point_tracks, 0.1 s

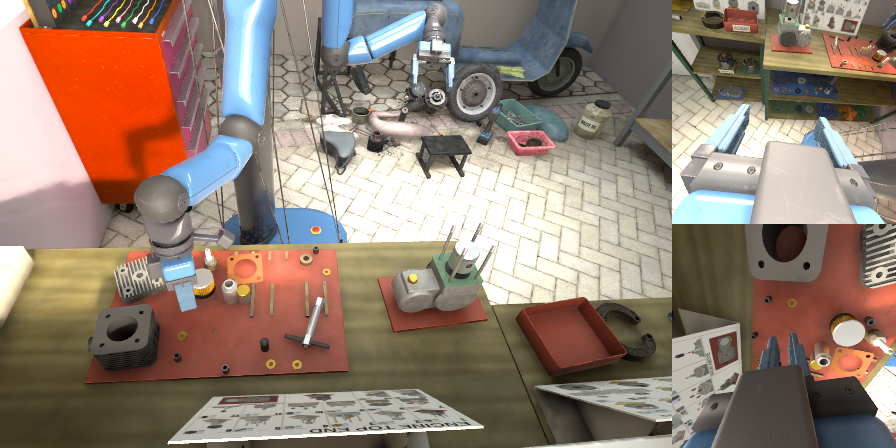R -282 142 759, -4 81 58, -41 -55 73, 16. L 283 -414 1187, -8 98 -18, -100 -8 -3, 94. Base. Camera 803, 8 -68 -72
0: (173.7, 249.0, 0.688)
1: (187.3, 304.6, 0.745)
2: (184.6, 291.6, 0.772)
10: (432.1, 46.6, 1.209)
11: (411.7, 81.2, 1.186)
12: (449.8, 84.8, 1.189)
base: (0.000, 0.000, 0.000)

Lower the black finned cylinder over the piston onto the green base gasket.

0: (140.9, 259.2, 0.667)
1: (157.3, 312.4, 0.731)
2: (157.1, 297.4, 0.757)
10: (432.1, 46.5, 1.209)
11: (411.7, 81.1, 1.185)
12: (449.7, 84.7, 1.189)
